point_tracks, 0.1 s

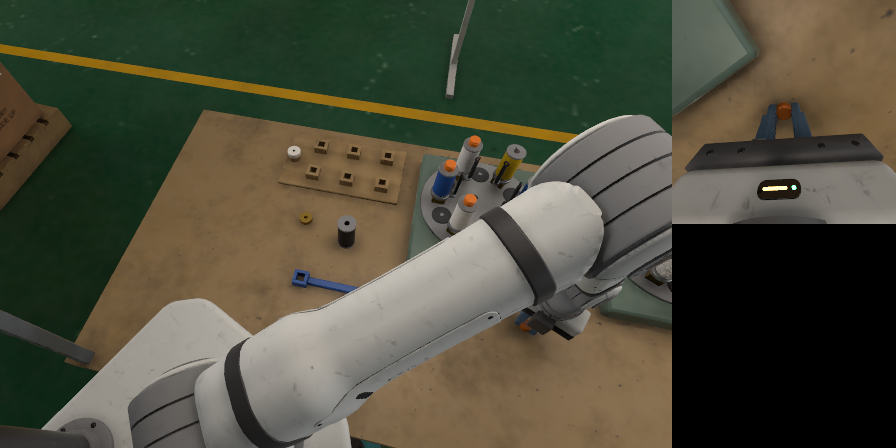R 380 198 798, 1 51 86, 78 53 -33, 20. Base. Camera 1605, -1 -51 -86
0: (554.8, 302.2, 0.695)
1: (517.4, 316.8, 0.805)
2: (536.5, 329.3, 0.792)
base: (0.000, 0.000, 0.000)

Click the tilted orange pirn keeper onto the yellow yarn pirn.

0: (559.0, 298.2, 0.681)
1: (525.3, 316.7, 0.788)
2: (534.9, 323.0, 0.781)
